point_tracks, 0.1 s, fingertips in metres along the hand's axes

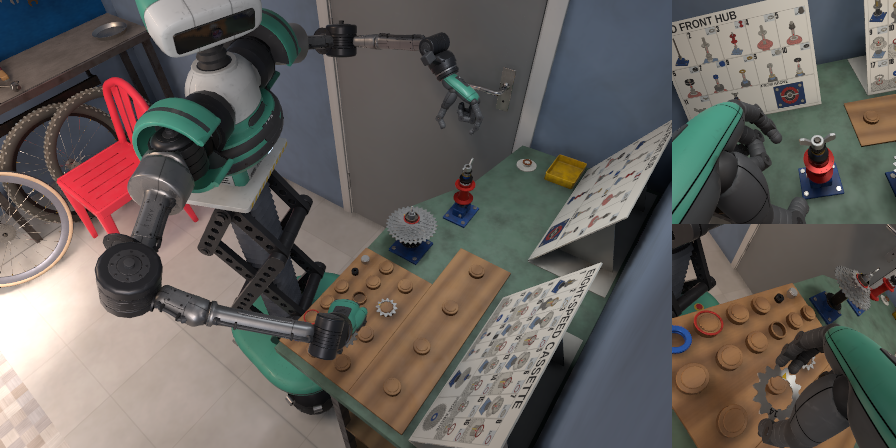R 14 239 978, 11 66 75, 23 -75 62, 56, tips 15 12 124, 24 82 126, 6 83 125, -10 40 59, -22 40 54. L 318 -249 1184, -10 90 43, -88 -28 38, 40, tips 15 -9 117, 15 -85 118, 6 -43 75, -9 -40 66, -21 -39 60. Base. Camera 995, -10 -66 -74
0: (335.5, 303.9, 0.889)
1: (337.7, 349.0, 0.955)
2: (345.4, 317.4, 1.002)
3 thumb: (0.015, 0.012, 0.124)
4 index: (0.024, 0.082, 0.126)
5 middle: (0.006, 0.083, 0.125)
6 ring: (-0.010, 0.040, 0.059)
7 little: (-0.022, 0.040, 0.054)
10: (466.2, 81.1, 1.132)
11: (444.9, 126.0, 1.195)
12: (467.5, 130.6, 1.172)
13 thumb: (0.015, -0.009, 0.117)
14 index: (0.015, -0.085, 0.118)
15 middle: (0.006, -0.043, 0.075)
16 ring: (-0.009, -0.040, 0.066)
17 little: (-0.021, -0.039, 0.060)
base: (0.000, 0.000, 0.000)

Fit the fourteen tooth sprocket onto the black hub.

0: (347.9, 280.3, 0.903)
1: (351.6, 323.6, 0.972)
2: (353.2, 298.9, 1.012)
3 thumb: (0.015, 0.017, 0.124)
4 index: (0.023, 0.080, 0.125)
5 middle: (0.006, 0.080, 0.125)
6 ring: (-0.010, 0.041, 0.059)
7 little: (-0.021, 0.040, 0.054)
10: (466.5, 81.2, 1.133)
11: (445.2, 126.2, 1.196)
12: (467.7, 130.7, 1.173)
13 thumb: (0.016, -0.009, 0.117)
14 index: (0.015, -0.084, 0.118)
16 ring: (-0.009, -0.040, 0.065)
